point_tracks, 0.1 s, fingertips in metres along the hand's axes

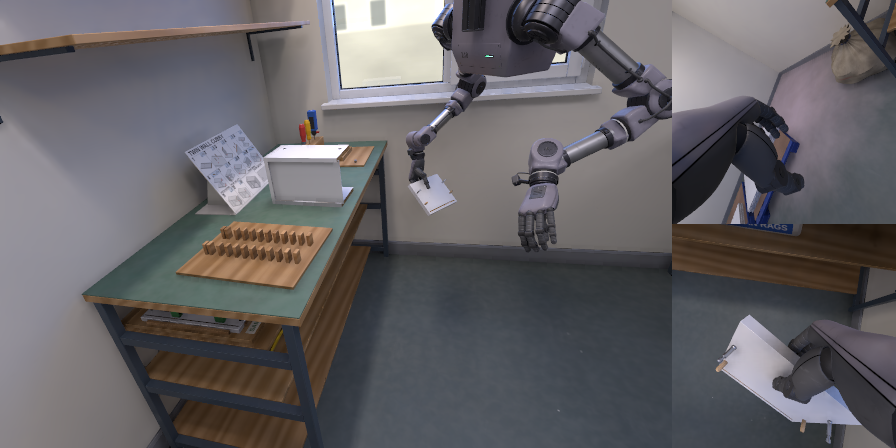R 405 -161 1662, 54 80 -25, -44 52 73, 10, tips 15 35 124, 22 60 125, 5 59 125, -12 58 122, -30 57 109. L 498 43 908, 26 96 10, 74 -27 61, 65, tips 15 -6 124, 24 -87 125, 5 -87 125, -14 -86 122, -36 -87 109. Base. Camera 1417, -11 -88 -47
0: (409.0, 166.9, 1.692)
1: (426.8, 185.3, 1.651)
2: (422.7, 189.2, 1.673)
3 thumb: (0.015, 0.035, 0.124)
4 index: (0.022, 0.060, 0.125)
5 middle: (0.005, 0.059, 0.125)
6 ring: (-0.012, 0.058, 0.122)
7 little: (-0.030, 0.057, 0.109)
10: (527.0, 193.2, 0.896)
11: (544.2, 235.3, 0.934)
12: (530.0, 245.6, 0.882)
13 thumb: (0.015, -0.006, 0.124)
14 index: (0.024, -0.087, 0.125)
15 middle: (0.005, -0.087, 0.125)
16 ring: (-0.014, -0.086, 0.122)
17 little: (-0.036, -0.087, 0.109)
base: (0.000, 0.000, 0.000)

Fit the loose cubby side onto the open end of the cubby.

0: (409.6, 167.3, 1.691)
1: (426.0, 185.5, 1.640)
2: (423.8, 188.4, 1.655)
3 thumb: (0.020, 0.071, 0.105)
4 index: (0.020, 0.038, 0.116)
5 middle: (0.005, 0.049, 0.120)
6 ring: (-0.012, 0.052, 0.120)
7 little: (-0.030, 0.056, 0.109)
10: (527.0, 193.2, 0.896)
11: (544.1, 235.3, 0.934)
12: (530.0, 245.6, 0.882)
13 thumb: (0.015, -0.007, 0.124)
16 ring: (-0.014, -0.087, 0.122)
17 little: (-0.037, -0.087, 0.109)
